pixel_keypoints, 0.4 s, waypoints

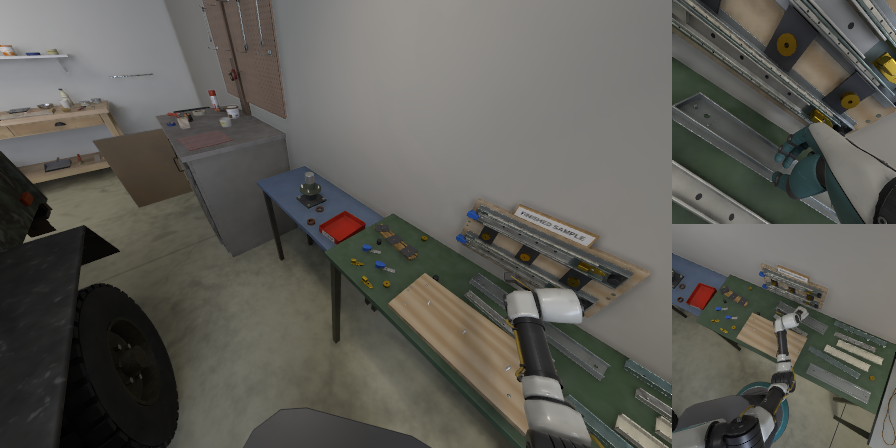R 597 277 688, 7 74 67, 83 -42 37, 11, tips 15 34 125, 24 60 125, 6 60 126, -10 40 66, -21 39 60. Base. Camera 698, 0 -77 -64

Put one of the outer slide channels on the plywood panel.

R709609523686641523689634518t500500500i500501500m500500500r500500499l501500499 B500500500
